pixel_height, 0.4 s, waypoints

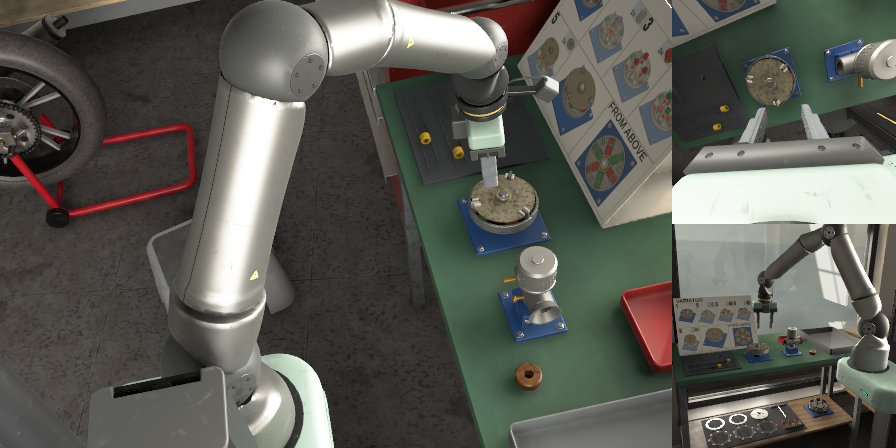R 108 876 791, 8 100 0, -4 1 -100, 50. Base. Camera 1042, -11 78 62, 99 14 0

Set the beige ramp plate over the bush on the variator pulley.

done
